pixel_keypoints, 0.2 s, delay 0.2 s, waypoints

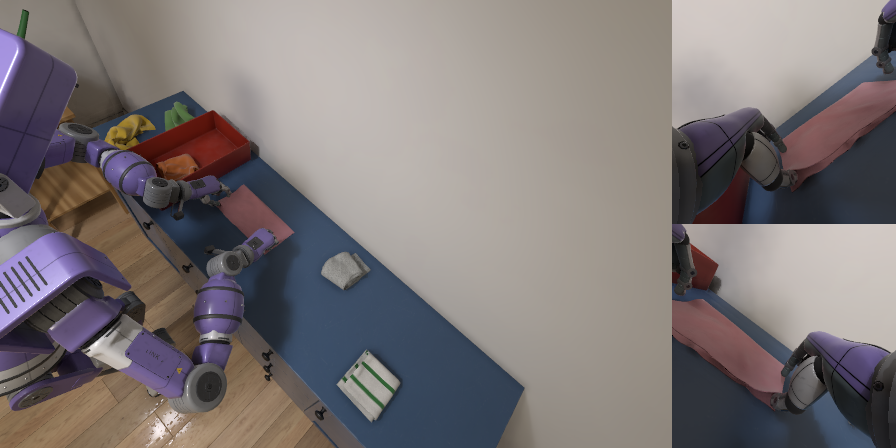R -226 67 1074, 8 24 97, 60 -79 14, 18, tips 15 24 125, 15 70 125, 7 43 73, -10 40 66. L -392 -86 1137, 17 30 94, -78 63 -7, 18, tips 15 -24 124, 15 -70 125, 7 -43 74, -10 -40 66. Base. Camera 1000, 16 -53 -83

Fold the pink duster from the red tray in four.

R419517499428534499433523498t500501500i500500500m500501501r500500500 L368438499382465498391456499t500500499i500500500m500500499r500500500
